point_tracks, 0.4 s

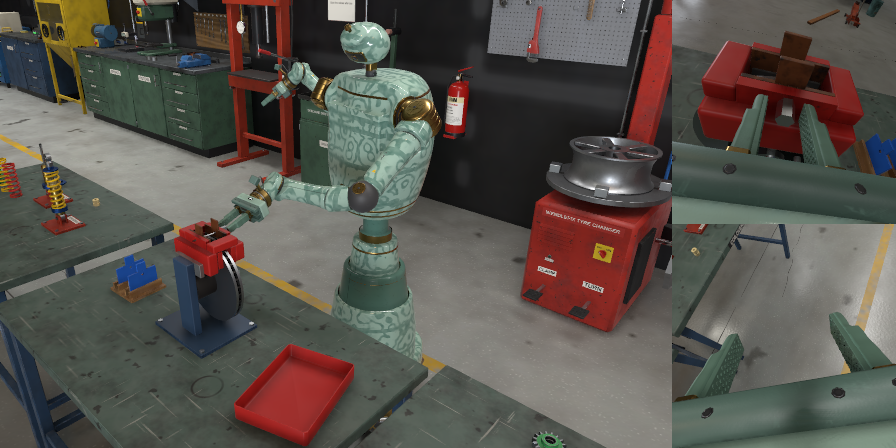R -310 -560 2435, -75 51 41, 21 -41 89, 85. L -318 6 1560, -64 59 -49, -74 -29 61, 32. Base. Camera 960, 0 -91 -42
0: (285.5, 83.4, 2.385)
1: (262.9, 102.2, 2.389)
2: (270.4, 97.5, 2.482)
10: (255.2, 201.6, 1.620)
11: (220.3, 222.3, 1.576)
12: (231.3, 227.6, 1.544)
base: (0.000, 0.000, 0.000)

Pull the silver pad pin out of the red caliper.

0: (285.6, 83.4, 2.385)
1: (263.0, 102.2, 2.389)
2: (270.5, 97.5, 2.482)
10: (253.6, 203.3, 1.619)
11: (218.5, 224.1, 1.576)
12: (229.5, 229.4, 1.544)
